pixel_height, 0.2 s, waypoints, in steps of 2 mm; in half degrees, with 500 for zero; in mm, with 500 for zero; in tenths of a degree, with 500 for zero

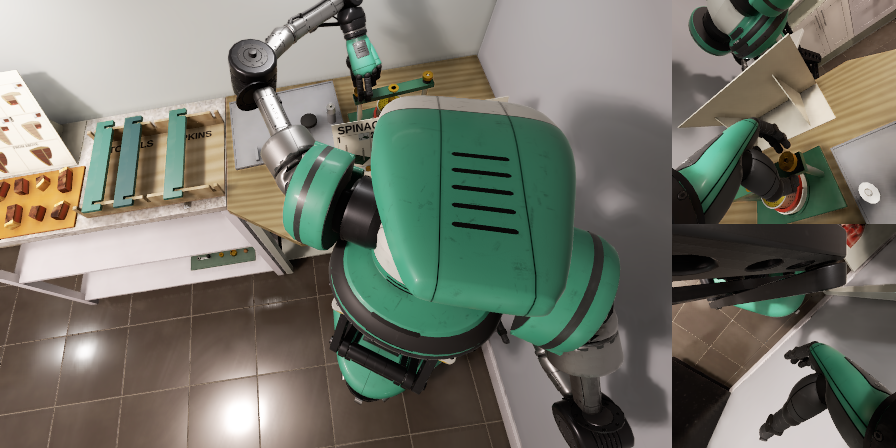R 350 994 107, 24 46 -86, -3 89 46, 96, tips 15 -12 123, 21 106 124, 4 106 125, -13 107 122, -28 104 102. L 7 742 728, 1 100 0, -34 1 94, 41, tips 15 -19 124, 24 -74 125, 7 -75 125, -10 -41 64, -21 -39 59. Base. Camera 1778, -7 91 40, 100 8 0

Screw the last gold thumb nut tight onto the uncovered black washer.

R494329392 L358089518500459500501t500500500i500500500m500501500r500500501l500500501 B500500500
